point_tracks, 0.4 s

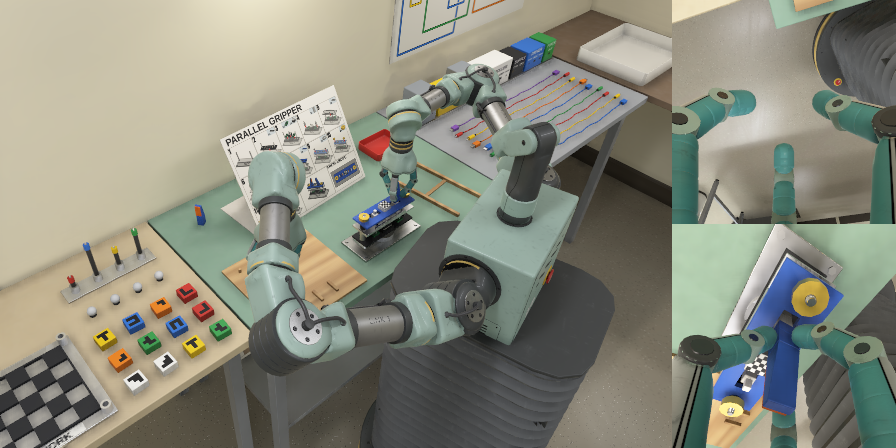R 162 -83 1573, -2 74 67, 68 50 -54, 16, tips 0 -15 145, 14 8 146, -15 8 146. L -104 94 1125, -3 74 67, 55 -55 63, 50, tips 0 33 147, 29 -16 147, -29 -17 146. Base. Camera 1130, 3 -74 -67
0: (398.7, 155.9, 1.493)
1: (390.0, 189.2, 1.583)
2: (399.7, 195.4, 1.564)
3: (0.000, -0.015, 0.145)
4: (0.014, 0.008, 0.146)
5: (-0.015, 0.008, 0.146)
10: (278.7, 226.2, 1.044)
11: (292.0, 261.0, 1.147)
12: (269.9, 282.9, 1.103)
13: (0.000, 0.033, 0.147)
14: (0.029, -0.016, 0.147)
15: (-0.029, -0.017, 0.146)
base: (0.000, 0.000, 0.000)

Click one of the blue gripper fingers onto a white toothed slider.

0: (398.3, 158.6, 1.499)
1: (391.6, 193.0, 1.584)
2: (397.2, 196.6, 1.573)
3: (0.000, -0.005, 0.141)
4: (-0.004, 0.001, 0.136)
5: (0.004, 0.001, 0.136)
10: (278.7, 226.2, 1.044)
11: (292.0, 261.0, 1.147)
12: (269.8, 283.0, 1.103)
